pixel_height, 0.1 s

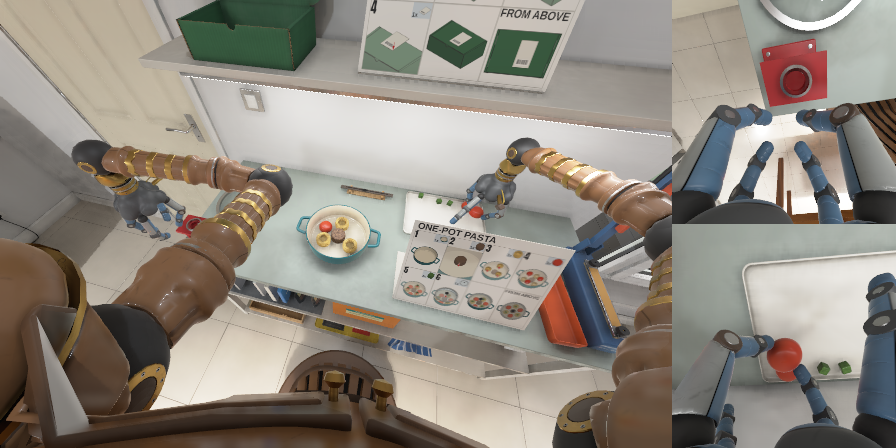R 570 739 598, 0 100 0, -45 0 89, 48, tips 0 -33 180, 137 0 165, 0 34 180, -137 0 164. L -573 648 458, 0 100 0, 93 0 36, 54, tips 0 37 179, 36 0 179, 0 -36 179, -36 0 179. Base. Camera 819, 0 81 58, 100 0 0

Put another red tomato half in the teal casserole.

R474208084500500500486t500504499i500500500m500494498r500500500 L165225171500500500501t500500500i500500500m500500500r500500500 B500500500
